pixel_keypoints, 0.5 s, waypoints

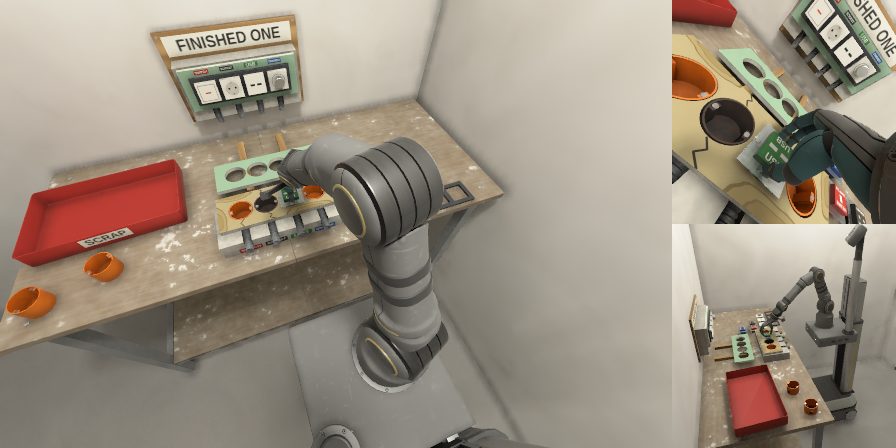R -131 -90 743, -2 54 84, -34 -79 51, 37, tips 13 15 105, 19 65 105, 2 64 105. Base. Camera 642, 0 -57 -82

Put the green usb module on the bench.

R447403489455457499451440488t505547475i498473492m502474489
